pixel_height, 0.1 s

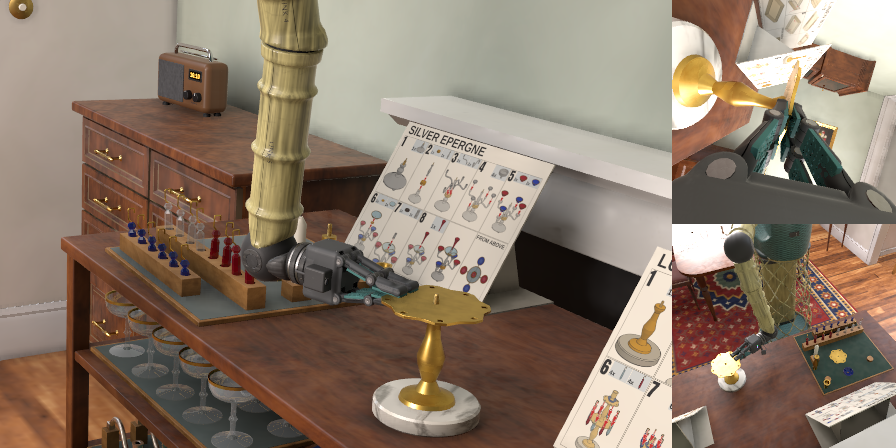R 122 493 1474, 81 2 -58, 2 -100 -1, 4. Base. Camera 657, 2 26 96, 100 -7 0

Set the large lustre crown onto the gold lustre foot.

R398293162500500500496 B500500500
